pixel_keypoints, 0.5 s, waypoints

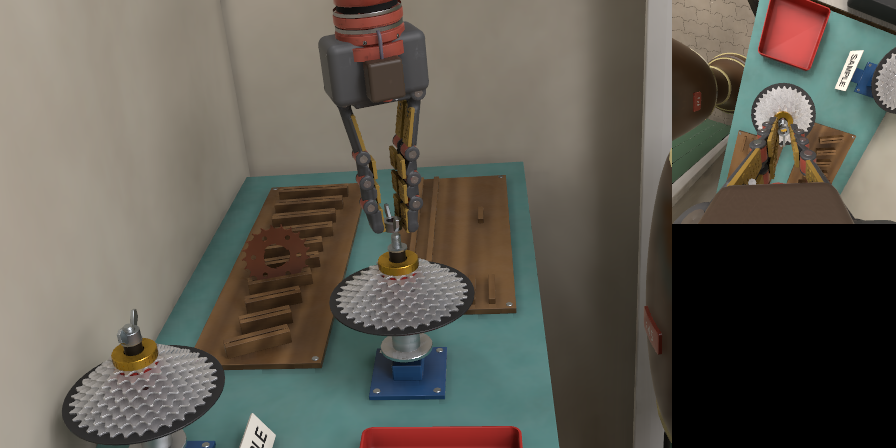R 54 -15 908, 13 90 43, -97 21 -14, 17. Base. Camera 577, -12 -90 -43

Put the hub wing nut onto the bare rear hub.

R543324507570487506540497507
